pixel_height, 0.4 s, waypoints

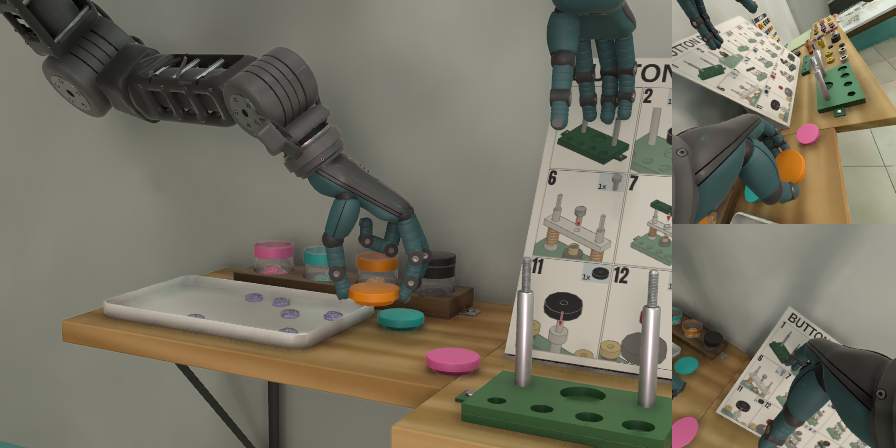R 230 61 953, 0 100 0, 50 0 86, 96, tips 15 -12 123, 21 106 124, 4 106 125, -13 107 122. L 38 240 1000, -1 100 0, -100 -1 -2, 44, tips 15 -18 124, 25 -77 125, 6 -76 125, -10 -40 58. Camera 312, 0 17 98, 100 0 0

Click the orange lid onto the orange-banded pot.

R578112251500500500500 L373277079500500500485t504459486i497522495m500520494r500499499
